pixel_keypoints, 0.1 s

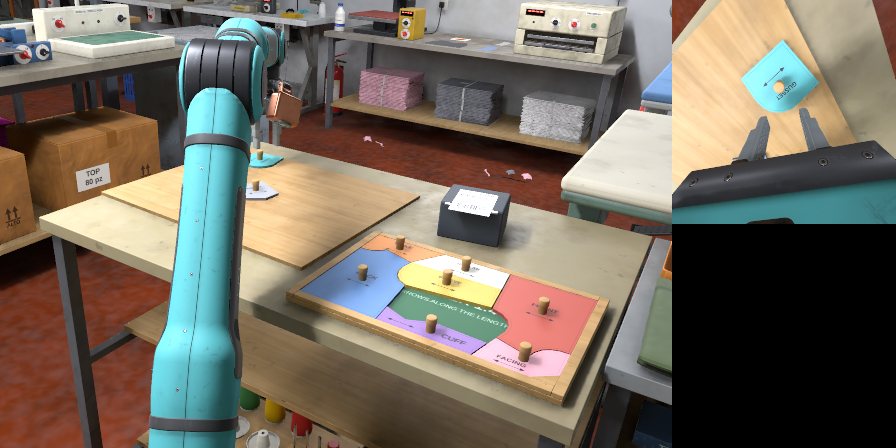R -168 -198 1527, -4 91 40, 83 -20 53, 42. Camera 1322, 5 -91 -41

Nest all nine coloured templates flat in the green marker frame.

R424303520413377520435372520
